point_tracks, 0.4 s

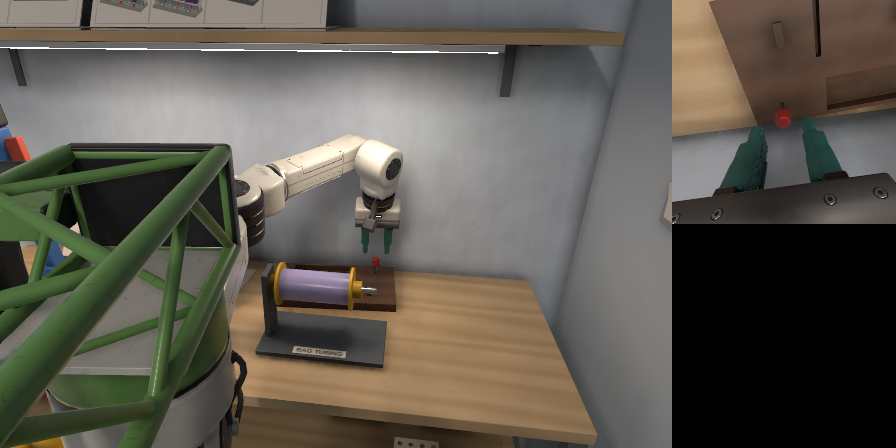R 93 51 1053, 2 78 63, -100 -4 8, 38. Base. Camera 589, 0 -91 -42
0: (377.1, 203.3, 0.977)
1: (387.8, 245.6, 1.050)
2: (362.5, 244.5, 1.055)
base: (0.000, 0.000, 0.000)

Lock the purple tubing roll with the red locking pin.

0: (377.0, 205.7, 0.980)
1: (387.7, 247.6, 1.053)
2: (362.5, 246.5, 1.058)
